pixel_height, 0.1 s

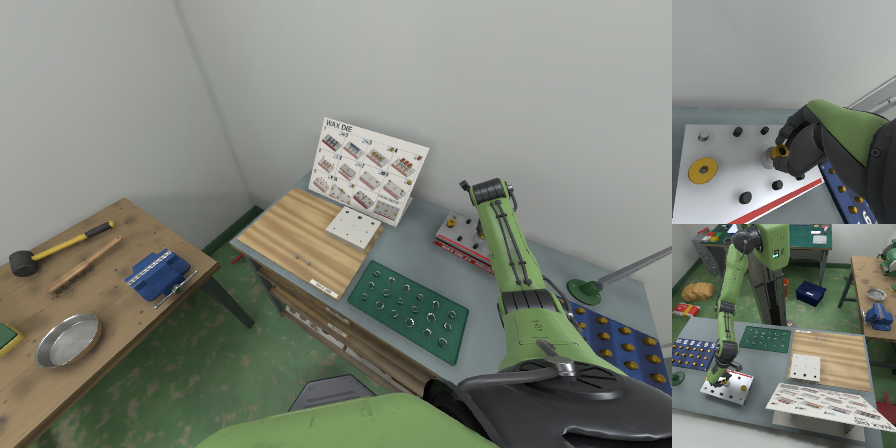R 486 574 452, 3 100 -2, 97 -3 23, 17, tips 15 30 124, 24 62 125, 6 62 125, -10 42 56. Base. Camera 675, 0 77 64, 100 0 0

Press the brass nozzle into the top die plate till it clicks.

R484230100500499500485t501516496i498491497m500493497r500500500
